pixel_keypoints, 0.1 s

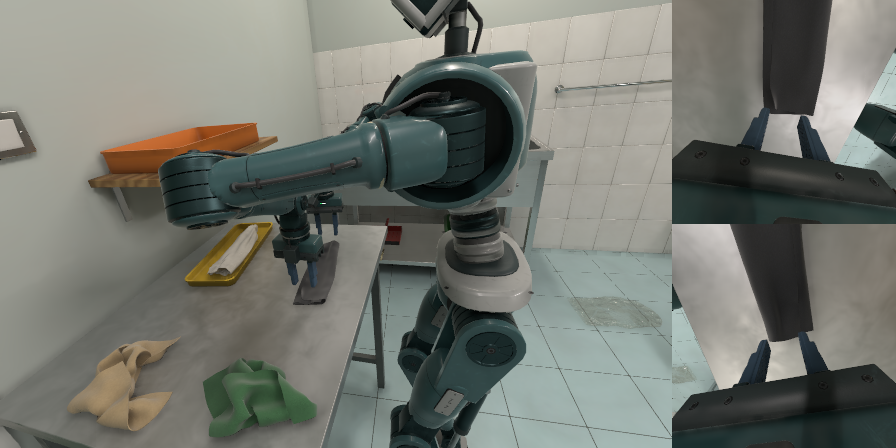R -26 24 1008, 9 90 42, -99 4 14, 40. L -79 139 775, 10 90 42, 94 5 -33, 40. Base. Camera 1330, -10 -90 -42

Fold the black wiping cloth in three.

R487457500500508503481511496 L461519501479585498458579504
